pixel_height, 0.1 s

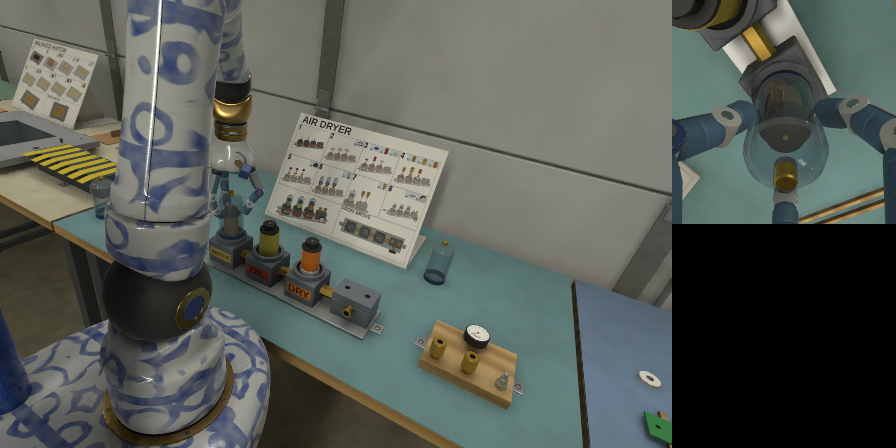R -171 372 694, 0 100 0, -100 0 1, 44, tips 0 -29 146, 27 15 146, -26 16 146. Base. Camera 510, 6 48 87, 99 -13 0

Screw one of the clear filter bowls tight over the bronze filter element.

R231205139500554500485t500520491i476487488m524485488 B500500500
